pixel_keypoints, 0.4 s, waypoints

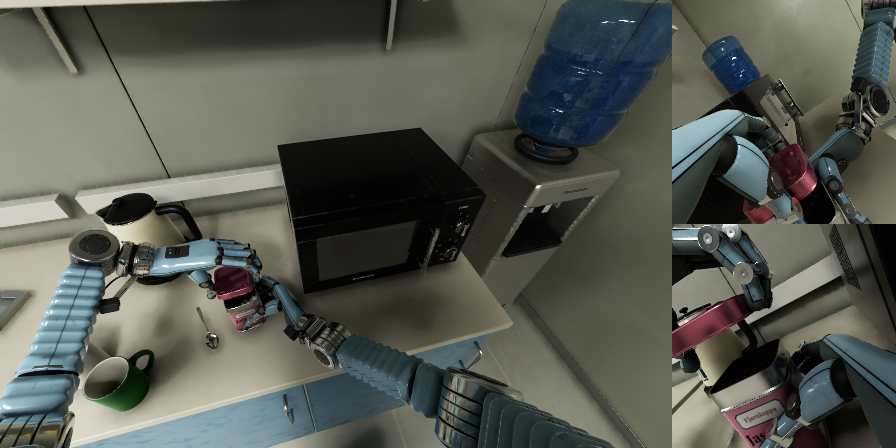R -216 204 701, -90 42 11, -23 -69 69, 76, tips 16 43 128, 25 135 127, 7 136 127, -11 137 123, -27 133 106. L -227 132 623, 23 71 66, -92 39 -10, 85, tips 16 -39 128, 24 -140 128, 6 -140 127, -12 -139 123, -27 -138 106. Camera 691, 0 -71 -71

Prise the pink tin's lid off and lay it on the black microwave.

R455593501413644508412601494t500519500i499483500m500490500r500495500l500500500 L384426439391510442432484450t500483501i499516501m500510500r500505501l500500500
